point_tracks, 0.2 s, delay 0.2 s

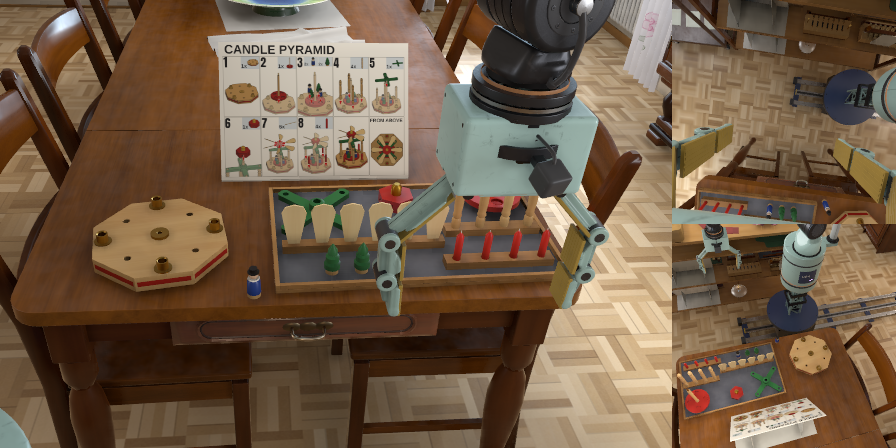R 153 87 737, -4 82 57, -99 3 -11, 176. Base. Camera 1544, 4 -82 -57
0: (494.9, 210.8, 0.669)
1: (561.2, 298.7, 0.748)
2: (387.2, 305.9, 0.726)
base: (0.000, 0.000, 0.000)

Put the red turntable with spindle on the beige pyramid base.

0: (491.3, 228.6, 0.681)
1: (556.9, 313.2, 0.760)
2: (385.6, 320.7, 0.738)
